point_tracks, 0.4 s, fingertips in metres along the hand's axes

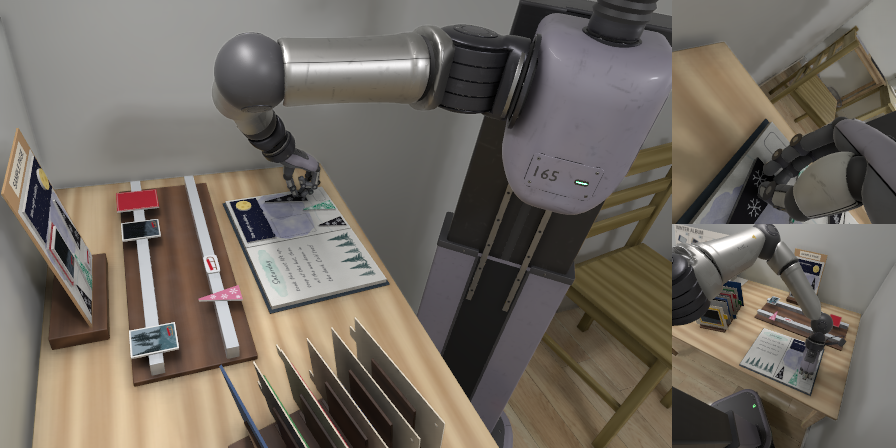R -75 -67 1051, -11 79 61, 91 -16 37, 4, tips 13 31 104, 20 48 105, 5 48 105, -8 34 55. Base. Camera 623, 11 -79 -61
0: (302.3, 138.2, 0.979)
1: (292.7, 191.0, 1.047)
2: (303.7, 189.3, 1.056)
3 thumb: (0.013, 0.031, 0.104)
4 index: (0.020, 0.048, 0.105)
5 middle: (0.005, 0.048, 0.105)
6 ring: (-0.008, 0.034, 0.055)
base: (0.000, 0.000, 0.000)

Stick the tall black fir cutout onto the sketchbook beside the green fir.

0: (302.9, 140.9, 0.983)
1: (293.3, 193.3, 1.051)
2: (304.2, 191.7, 1.060)
